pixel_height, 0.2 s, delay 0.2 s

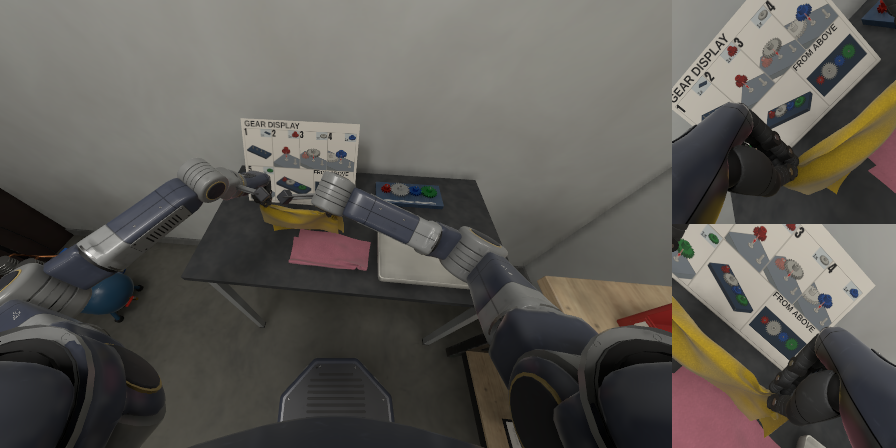R -21 495 431, 1 99 10, -3 -10 99, 1, tips 15 32 126, 21 46 124, 4 49 126, -12 47 122, -28 49 109. L -208 494 458, 1 99 10, -31 10 -94, 0, tips 15 -40 124, 22 -48 125, 4 -49 125, -13 -47 122, -27 -49 110. Base. Head 0 53. Camera 668, 0 80 60, 100 0 0

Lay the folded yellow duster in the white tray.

R327208174500500500499t501519494i499496498m500495498r500500500l500500500 L265201173500500500500t501489496i499507497m500503499r500500500l500500500 B468406465
